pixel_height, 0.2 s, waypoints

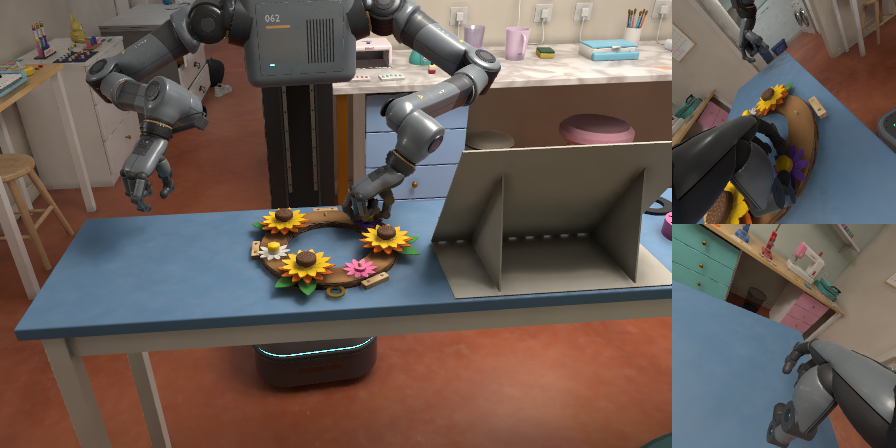R -384 519 1006, 1 100 -1, -43 -1 -90, 26, tips 17 17 107, 27 76 109, 6 43 75, -13 40 67. L 57 582 1029, -1 100 -1, 97 1 23, 8, tips 16 -29 107, 25 -62 107, 6 -45 64, -14 -43 57. Base. Camera 603, -1 49 87, 100 2 0

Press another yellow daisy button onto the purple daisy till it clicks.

R154204084500500500501t500500500i500500500m500500500r500500499 L367221021501500499492t501499500i500502499m500500500r500500500 B500500500
